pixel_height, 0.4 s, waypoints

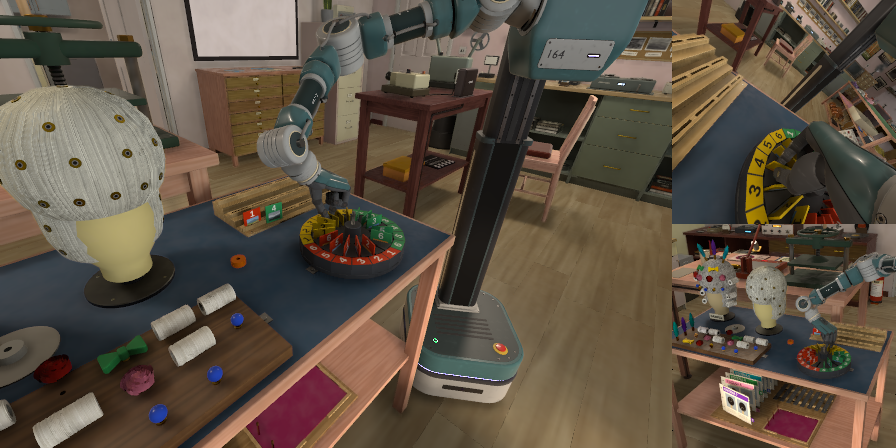R -3 356 663, 9 99 5, 77 -10 63, 0, tips 15 38 124, 16 53 125, 6 45 63, -10 42 56, -22 42 51. Base. Camera 414, 2 50 87, 100 -4 0

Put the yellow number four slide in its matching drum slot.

R327208070500498500502t500494500i499506500m500500501r500499501l500500501 B500500500
